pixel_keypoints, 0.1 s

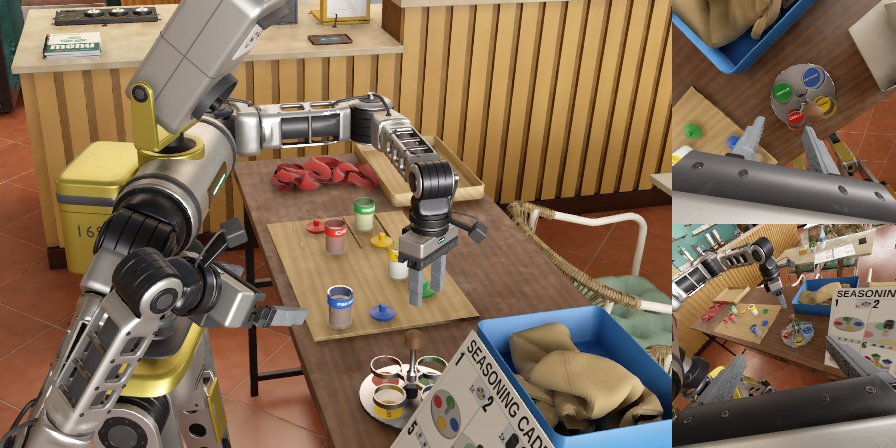R -93 91 1090, 54 13 83, 73 42 -54, 110. L 155 115 1438, 1 89 45, -63 35 -69, 53. Base. Camera 949, 2 -89 -46

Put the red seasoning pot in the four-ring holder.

R367593500395568500463637500 L596480537585585532605558536 B500500500
